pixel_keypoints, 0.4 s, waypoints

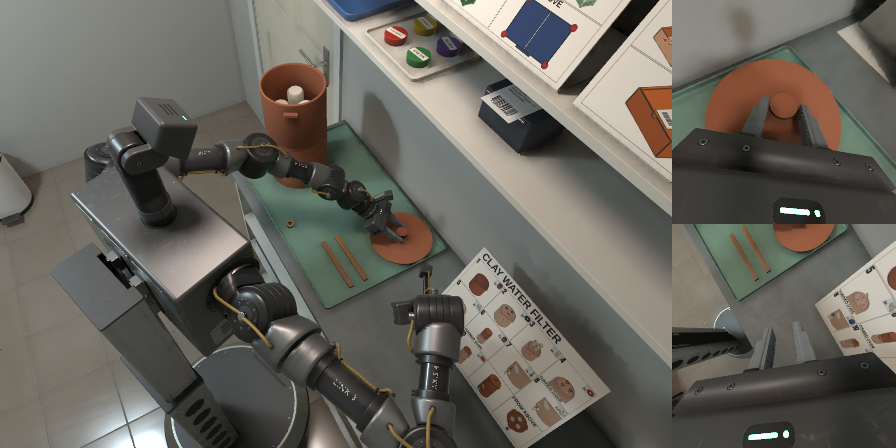R 172 198 1164, -10 11 99, 98 -15 12, 26. L 203 27 1551, 75 55 37, -29 78 -56, 41. Base. Camera 1317, 1 -58 -81

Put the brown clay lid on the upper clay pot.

R585627500 L535478496562513503563505489
